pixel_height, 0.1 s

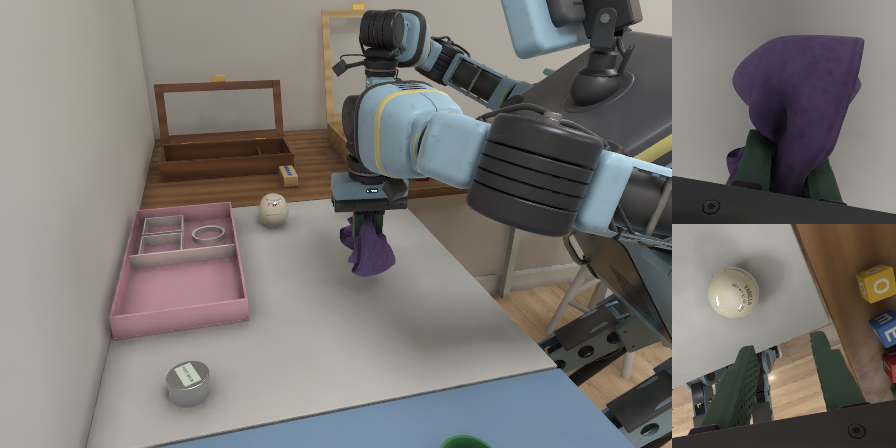R 91 290 1049, 0 100 0, -5 0 100, 40. L 52 383 707, 0 100 0, -99 0 -13, 15. Base. Camera 452, 0 44 90, 100 -1 0

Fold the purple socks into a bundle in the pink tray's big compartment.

R376132162 L359250087500521500493
